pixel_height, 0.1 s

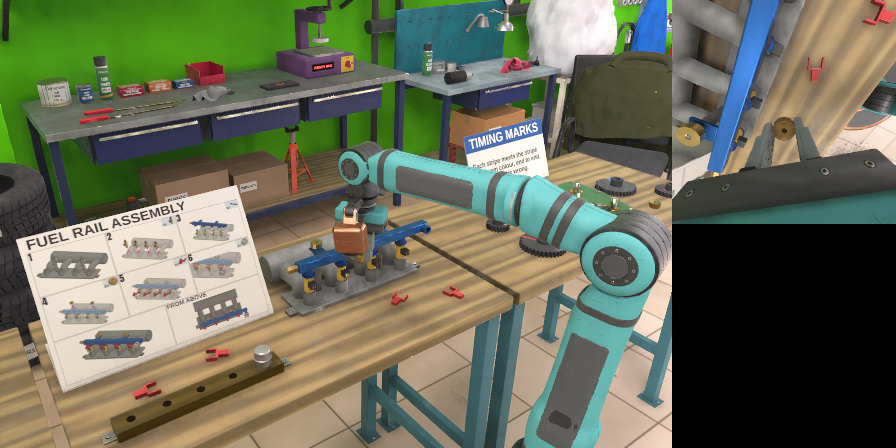R 47 672 1207, -1 100 -1, 95 1 -32, 28. Base. Camera 816, -1 44 90, 100 2 0

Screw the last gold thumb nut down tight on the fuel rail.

R369232166501470499472 B500500500
